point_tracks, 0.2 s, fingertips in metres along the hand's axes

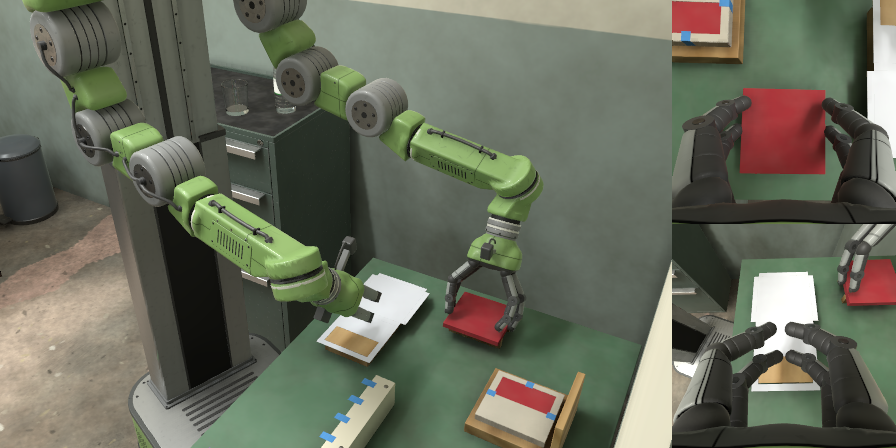R 40 140 1162, 39 27 88, 85 26 -45, 8, tips 18 -15 144, 18 9 143, -18 9 143, -18 -9 143. L 263 166 1201, -25 96 10, -85 -27 45, 79, tips 18 50 148, 18 -45 148, -18 -58 147, -18 58 147. Base. Camera 1633, -2 -85 -53
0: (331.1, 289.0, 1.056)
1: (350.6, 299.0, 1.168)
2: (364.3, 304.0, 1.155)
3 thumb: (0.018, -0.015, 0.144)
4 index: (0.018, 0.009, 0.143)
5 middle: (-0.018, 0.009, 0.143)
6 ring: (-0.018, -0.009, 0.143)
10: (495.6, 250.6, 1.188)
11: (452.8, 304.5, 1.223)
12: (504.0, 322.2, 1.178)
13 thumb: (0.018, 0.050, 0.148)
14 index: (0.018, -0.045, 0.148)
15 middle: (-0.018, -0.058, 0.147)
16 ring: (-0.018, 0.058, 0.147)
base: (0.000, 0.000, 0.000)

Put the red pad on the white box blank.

0: (330.9, 289.0, 1.056)
1: (346.1, 297.3, 1.172)
2: (368.6, 305.5, 1.151)
3 thumb: (0.018, -0.021, 0.147)
4 index: (0.018, 0.021, 0.146)
5 middle: (-0.018, 0.021, 0.146)
6 ring: (-0.018, -0.021, 0.146)
10: (487.2, 242.0, 1.187)
11: (457.6, 300.6, 1.209)
12: (481.6, 308.8, 1.188)
13 thumb: (0.018, 0.030, 0.147)
14 index: (0.018, -0.016, 0.144)
15 middle: (-0.018, -0.016, 0.144)
16 ring: (-0.018, 0.016, 0.144)
